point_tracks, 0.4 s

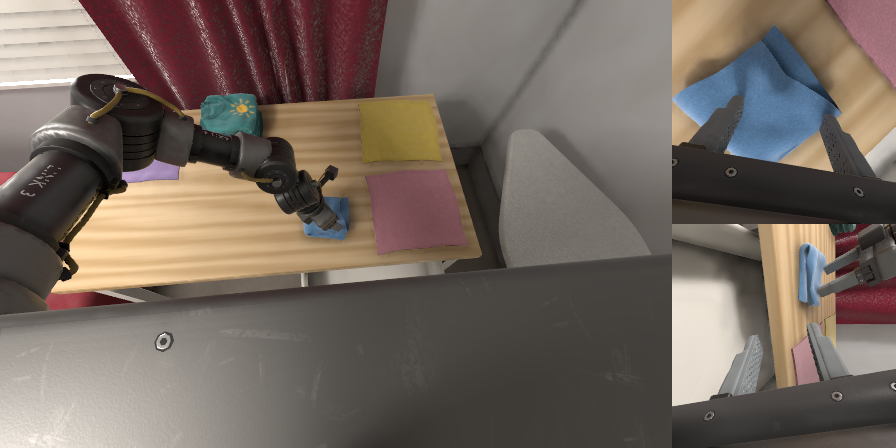R 68 186 695, -31 -62 72, -16 -71 -68, 46. L -20 -22 793, 29 20 94, 61 71 -34, 78. Base. Camera 1617, 0 -40 -91
0: (385.8, 349.5, 0.609)
1: (365.3, 309.3, 0.718)
2: (362.5, 294.5, 0.673)
10: (311.1, 202.9, 0.680)
11: (338.6, 227.9, 0.776)
12: (316.6, 202.2, 0.809)
base: (0.000, 0.000, 0.000)

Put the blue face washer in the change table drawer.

0: (385.7, 349.4, 0.609)
1: (365.2, 309.2, 0.718)
2: (362.4, 294.4, 0.673)
10: (303.8, 203.1, 0.681)
11: (329.1, 218.9, 0.788)
12: (306.3, 204.5, 0.806)
